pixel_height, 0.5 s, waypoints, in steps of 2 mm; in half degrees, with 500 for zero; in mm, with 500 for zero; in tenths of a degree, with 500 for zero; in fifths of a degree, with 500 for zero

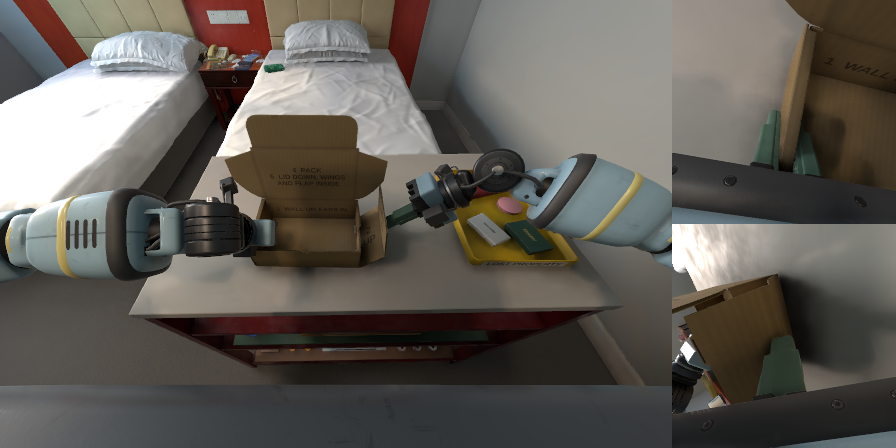R 116 387 313, -74 67 2, 67 74 -2, 0. L -171 430 311, 1 83 56, 100 0 -1, 9. Base. Head 0 52. Camera 1273, 0 78 62, 100 0 0

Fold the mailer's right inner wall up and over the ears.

R388221443500500500550 L261234420500499500497 B500500500 E501500
